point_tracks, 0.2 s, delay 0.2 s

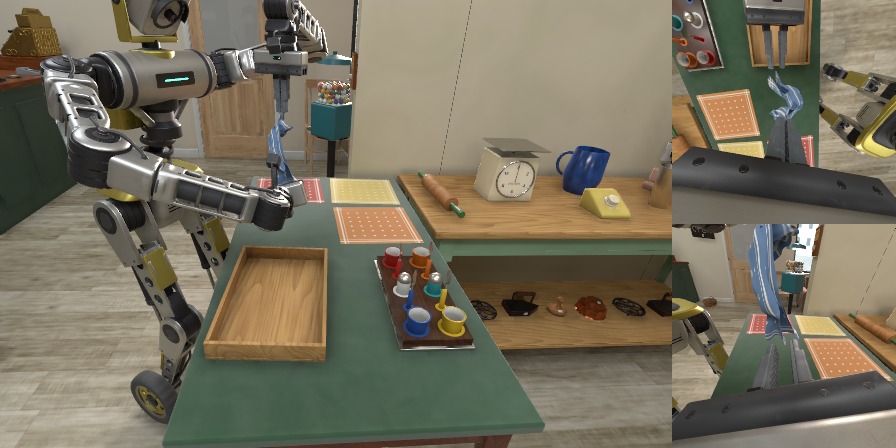R -118 -85 875, 2 -30 95, 97 -24 -9, 18. L -127 -277 864, -4 89 46, -97 -16 21, 2. Base. Camera 543, 4 -89 -46
0: (277.2, 199.4, 0.761)
1: (278.2, 189.4, 0.877)
2: (293.2, 185.5, 0.873)
10: (280.0, 49.8, 0.809)
11: (277.0, 105.5, 0.867)
12: (285.6, 106.3, 0.862)
base: (0.000, 0.000, 0.000)

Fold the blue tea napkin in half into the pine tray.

0: (277.6, 199.0, 0.765)
1: (278.6, 189.1, 0.881)
2: (293.4, 185.2, 0.878)
10: (280.1, 49.8, 0.809)
11: (277.3, 105.5, 0.866)
12: (285.2, 106.3, 0.862)
